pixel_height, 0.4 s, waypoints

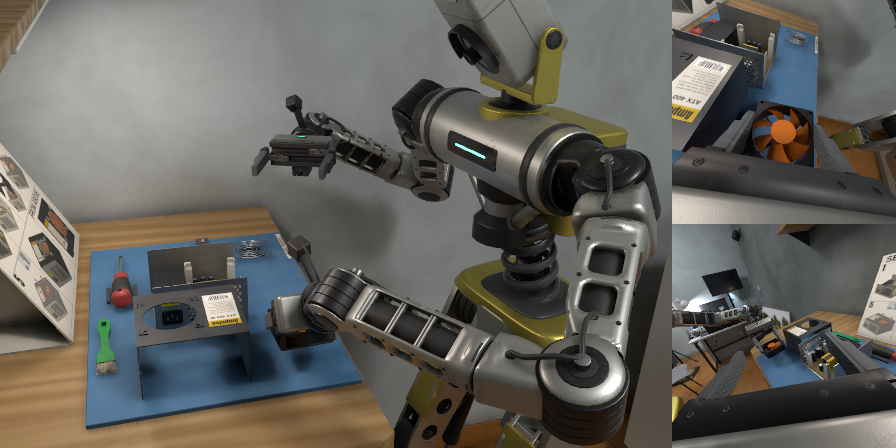R -74 404 1175, -18 7 -98, -98 4 19, 110. L -42 537 897, -27 58 77, 94 0 33, 79. Base. Camera 612, 1 40 92, 100 -2 0

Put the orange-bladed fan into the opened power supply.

R288169208 L269263140501501500490
